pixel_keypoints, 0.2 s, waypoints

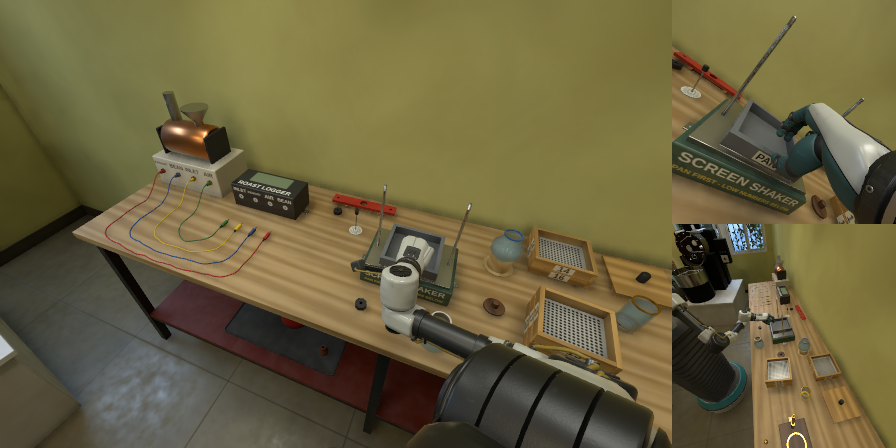R 198 92 814, 25 34 91, 34 -91 24, 27, tips 15 26 124, 24 68 125, 6 67 125, -10 40 65, -21 39 59. Base. Head -42 40. Camera 730, 0 -76 -65

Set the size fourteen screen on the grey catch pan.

R568522472568557474574527477t500500500m500500500r500500502l500500500 B500500500
